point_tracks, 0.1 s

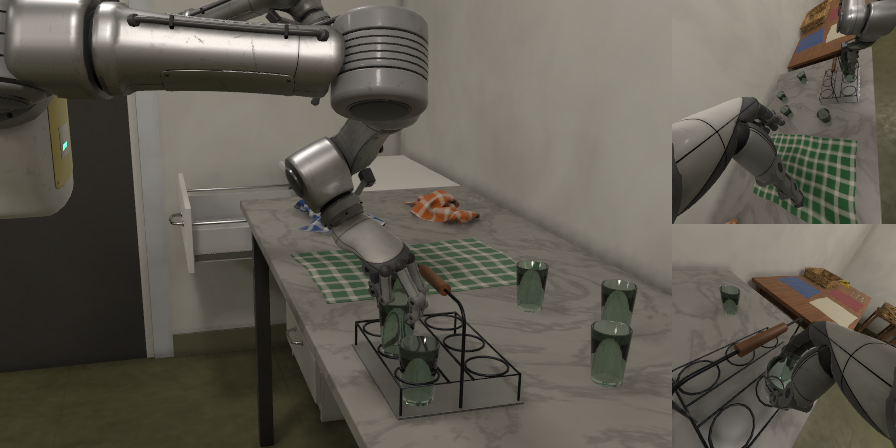R 92 120 1093, 21 89 40, 61 20 -77, 48, tips 13 17 134, 25 81 135, 6 82 135, -11 47 60. L 3 -244 1481, 0 96 26, -82 -15 56, 104, tips 9 10 133, 25 -112 135, 6 -113 135, -11 -113 131. Base. Camera 1319, 0 -96 -26
0: (382.4, 232.5, 1.045)
1: (382.3, 298.6, 1.119)
2: (413.6, 311.8, 1.067)
3: (0.013, 0.017, 0.134)
4: (0.025, 0.081, 0.135)
5: (0.006, 0.082, 0.135)
6: (-0.011, 0.047, 0.060)
10: (336.5, 38.1, 1.449)
11: (311.8, 98.5, 1.515)
12: (362.7, 102.1, 1.446)
13: (0.009, 0.010, 0.133)
14: (0.025, -0.112, 0.135)
15: (0.006, -0.113, 0.135)
16: (-0.011, -0.113, 0.131)
base: (0.000, 0.000, 0.000)

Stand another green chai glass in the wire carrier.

0: (383.1, 235.6, 1.046)
1: (385.9, 302.7, 1.115)
2: (410.2, 313.2, 1.075)
3: (0.011, 0.035, 0.131)
4: (0.025, 0.073, 0.134)
5: (0.007, 0.073, 0.133)
10: (336.4, 38.0, 1.449)
11: (311.7, 98.5, 1.515)
12: (362.7, 102.1, 1.446)
